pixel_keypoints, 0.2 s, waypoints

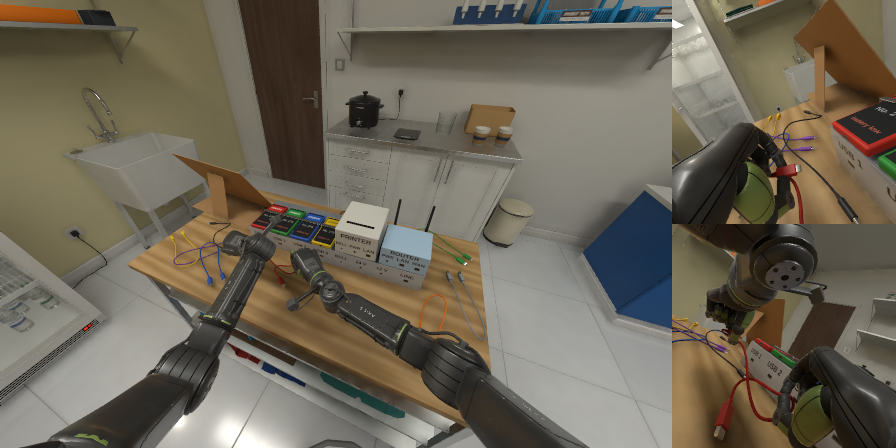R -141 131 748, -47 20 86, -30 -95 6, 0, tips 19 40 105, 20 49 106, 7 45 62, -10 43 56, -22 42 51. L -321 82 780, -18 41 90, 88 47 -4, 0, tips 15 -35 106, 19 -55 108, 7 -45 63, -10 -43 56, -22 -42 51. Base. Head 4 39. Camera 628, 0 -78 -63

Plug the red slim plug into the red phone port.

R470554500458561500456553500t501517488i504483487m500500500r500500500l500500500 L400515500411537500404531500t504479487i504520485m500500499r500500500l500500500 B500500500
